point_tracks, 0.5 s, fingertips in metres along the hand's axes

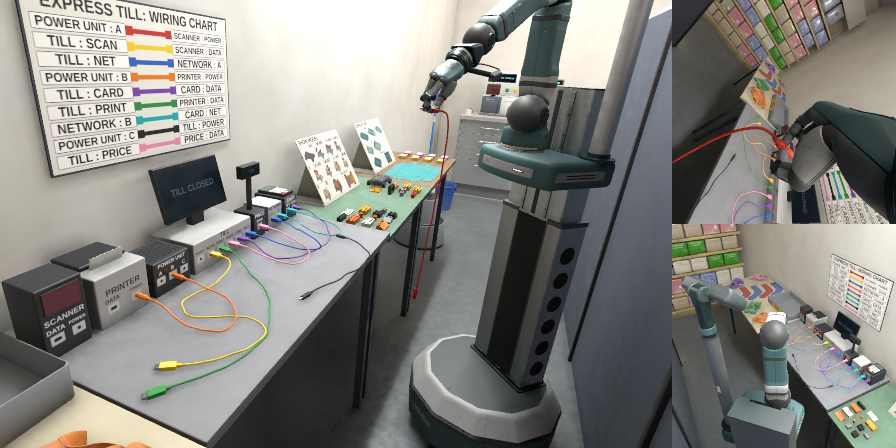R 215 -261 976, -40 86 31, -56 4 -83, 0, tips 17 35 106, 19 55 108, 7 45 62. Base. Camera 1343, 5 -93 -36
0: (450.8, 63.1, 0.938)
1: (427.4, 113.6, 0.984)
2: (424.2, 112.1, 0.968)
3 thumb: (0.017, 0.035, 0.106)
4 index: (0.019, 0.055, 0.108)
5 middle: (0.007, 0.045, 0.062)
base: (0.000, 0.000, 0.000)

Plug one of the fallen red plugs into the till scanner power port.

0: (447.4, 24.2, 0.934)
1: (421.1, 75.3, 0.984)
2: (417.7, 73.0, 0.967)
3 thumb: (0.022, 0.062, 0.087)
4 index: (0.025, 0.030, 0.085)
base: (0.000, 0.000, 0.001)
